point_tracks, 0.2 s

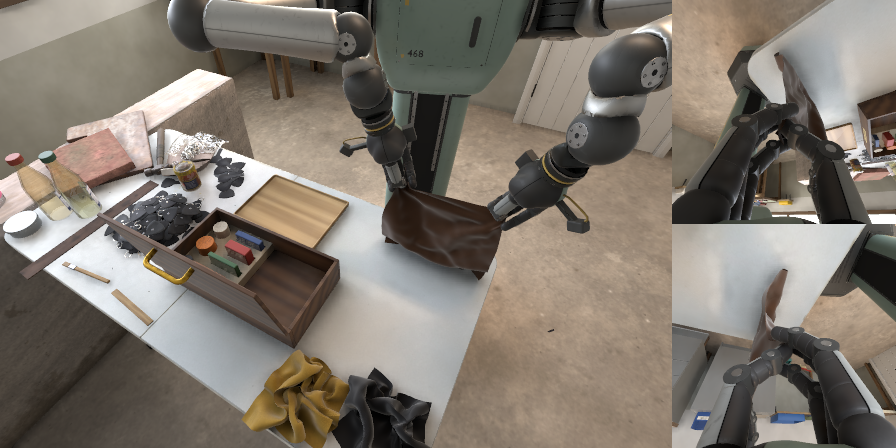R 142 -89 774, 39 65 65, 9 -74 67, 0, tips 0 0 141, 23 -5 143, 0 14 149, -23 -8 143. L 312 -19 671, -12 41 90, -90 33 -27, 0, tips 0 3 144, 23 7 143, 0 -11 150, -23 7 143. Base. Camera 729, -4 -67 -74
0: (384.0, 137.3, 0.695)
1: (400.8, 185.0, 0.767)
2: (400.6, 178.9, 0.781)
3: (0.000, 0.000, 0.141)
4: (0.023, -0.005, 0.143)
5: (0.000, 0.014, 0.149)
6: (-0.023, -0.008, 0.143)
10: (543.2, 179.9, 0.563)
11: (497.5, 214.8, 0.669)
12: (505.8, 211.4, 0.674)
13: (0.000, 0.003, 0.144)
14: (0.023, 0.007, 0.143)
15: (0.000, -0.011, 0.150)
16: (-0.023, 0.007, 0.143)
base: (0.000, 0.000, 0.000)

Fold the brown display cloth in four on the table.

0: (379.0, 147.3, 0.697)
1: (395.8, 195.0, 0.767)
2: (395.6, 188.9, 0.780)
3: (0.000, 0.008, 0.137)
5: (0.000, -0.002, 0.143)
6: (-0.023, -0.008, 0.142)
10: (536.8, 193.6, 0.564)
11: (491.4, 227.4, 0.668)
12: (499.9, 223.9, 0.674)
13: (0.000, -0.010, 0.137)
15: (0.000, 0.008, 0.142)
